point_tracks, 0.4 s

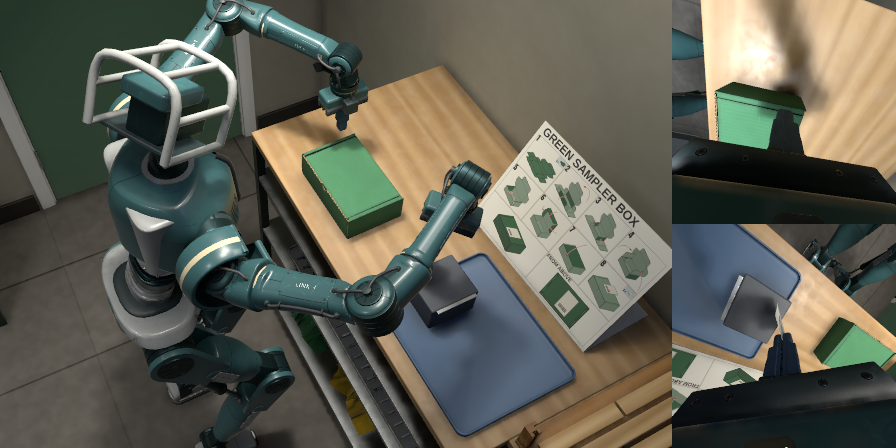R 209 31 1570, -19 53 83, -94 -35 1, 0. L 14 -245 1867, -4 59 81, 88 -37 31, 0. Base. Camera 1490, 3 -59 -81
0: (454.5, 206.4, 1.470)
1: (440.5, 239.8, 1.569)
2: (431.3, 236.4, 1.570)
10: (342.8, 87.7, 1.770)
11: (344.2, 122.1, 1.870)
12: (337.1, 124.8, 1.864)
base: (0.000, 0.000, 0.000)

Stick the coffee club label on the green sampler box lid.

0: (434.0, 183.5, 1.504)
1: (421.8, 220.0, 1.599)
2: (413.2, 221.1, 1.593)
10: (343.1, 87.7, 1.771)
11: (344.7, 122.0, 1.871)
12: (337.1, 124.9, 1.864)
